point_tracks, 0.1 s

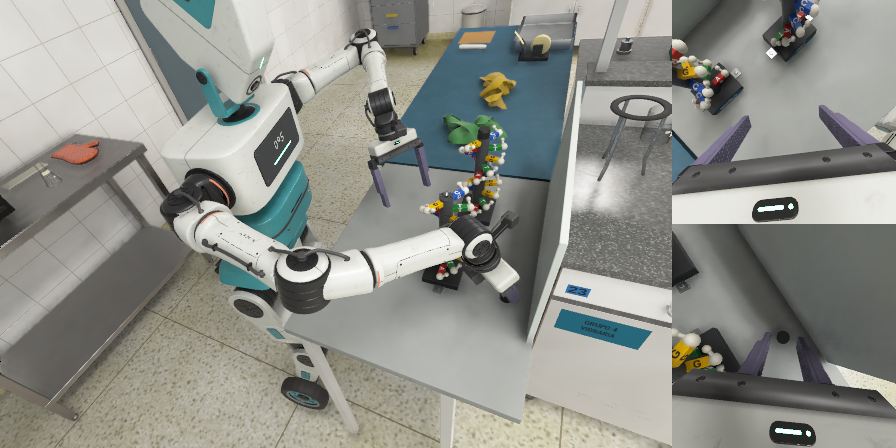R 381 144 811, 56 47 68, 38 59 -72, 48. L 201 -91 1022, 33 85 41, -87 45 -22, 128. Base. Camera 780, -20 -71 -68
0: (489.3, 266.1, 0.729)
1: (493.2, 276.4, 0.835)
2: (514.5, 297.8, 0.787)
10: (394.5, 151.9, 0.972)
11: (383.9, 202.3, 1.006)
12: (426.6, 180.1, 1.038)
base: (0.000, 0.000, 0.000)

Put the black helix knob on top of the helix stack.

0: (489.7, 268.1, 0.735)
1: (493.6, 278.0, 0.841)
2: (514.8, 299.4, 0.792)
